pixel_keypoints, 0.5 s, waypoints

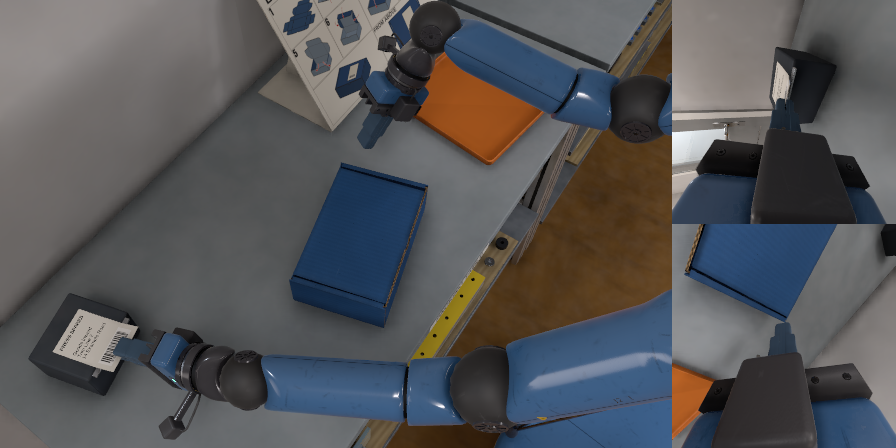R 53 -145 1118, -42 65 63, -80 7 -59, 0. L -315 188 994, -88 -10 46, 32 59 74, 0. Base. Camera 1818, -4 -53 -85

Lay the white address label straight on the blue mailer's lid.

R565287499537370500526370497 L392675446328657448321649450 B500500500
